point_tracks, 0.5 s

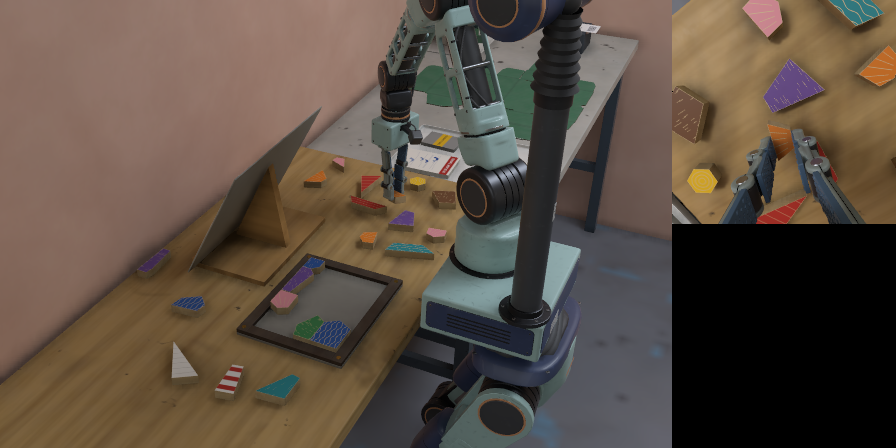R 133 -83 2028, 1 84 54, -71 39 -58, 21. Base. Camera 1086, -1 -84 -54
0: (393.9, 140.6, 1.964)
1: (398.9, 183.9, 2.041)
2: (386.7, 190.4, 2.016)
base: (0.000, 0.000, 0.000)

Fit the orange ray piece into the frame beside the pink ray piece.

0: (360.3, 164.4, 1.863)
1: (362.1, 208.4, 1.943)
2: (358.4, 216.9, 1.913)
